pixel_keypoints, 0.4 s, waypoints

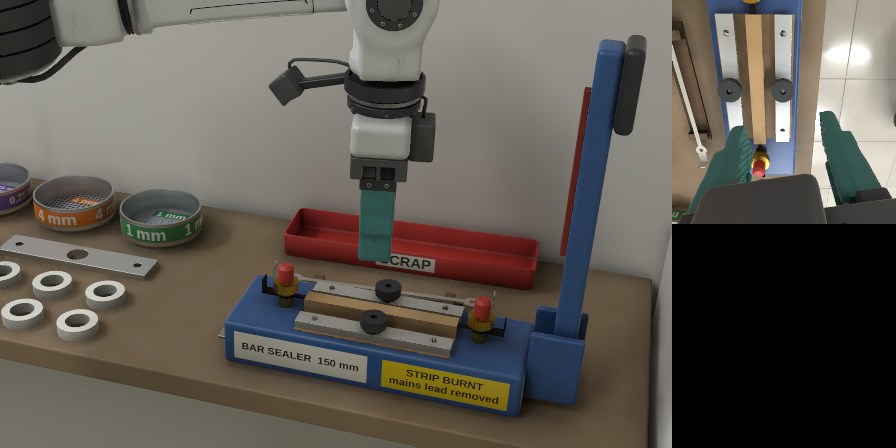R 38 6 932, -3 88 47, -9 47 -88, 54. Camera 618, 3 -88 -48

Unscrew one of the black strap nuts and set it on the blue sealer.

R543399525560561503514583545
